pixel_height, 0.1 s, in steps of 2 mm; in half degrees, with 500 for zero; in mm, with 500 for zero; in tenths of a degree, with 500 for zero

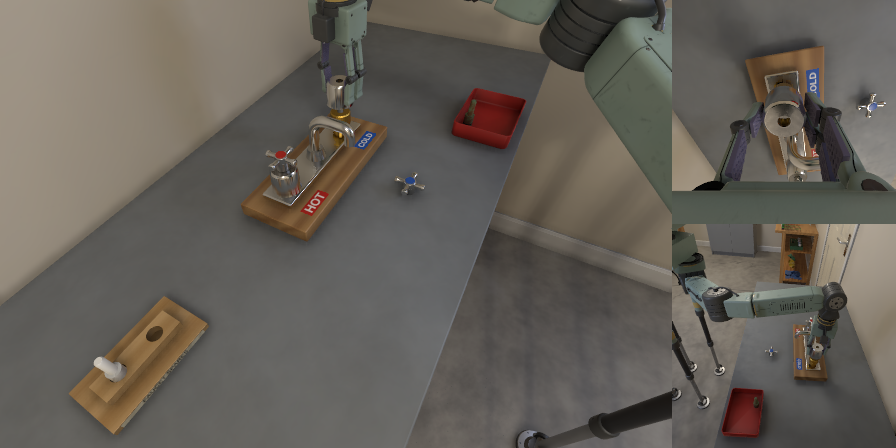R -5 350 631, 0 100 0, 78 0 -63, 50. Base. Camera 1243, -3 77 64, 100 3 0

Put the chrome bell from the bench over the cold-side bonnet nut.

R340095437500500500493
